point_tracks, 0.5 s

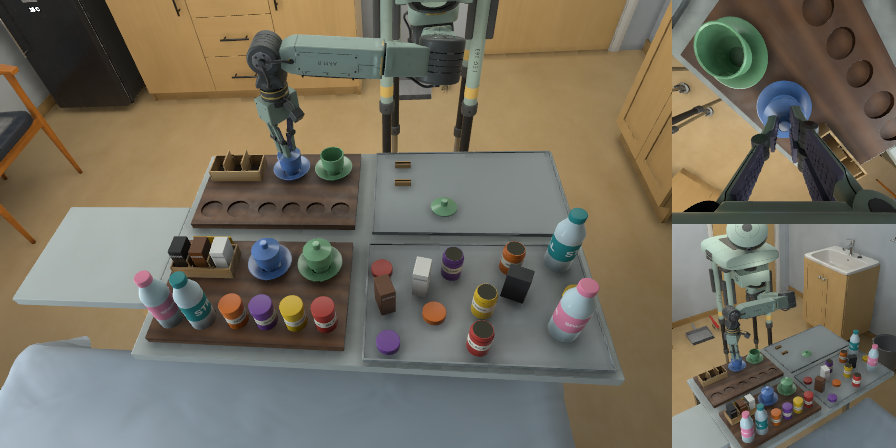R -121 -194 1106, 10 65 76, -73 56 -38, 14. Base. Camera 804, -10 -65 -76
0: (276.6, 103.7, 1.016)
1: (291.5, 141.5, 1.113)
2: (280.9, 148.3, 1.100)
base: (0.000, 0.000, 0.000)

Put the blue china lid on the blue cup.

0: (276.8, 104.1, 1.016)
1: (293.1, 140.8, 1.115)
2: (279.4, 149.6, 1.099)
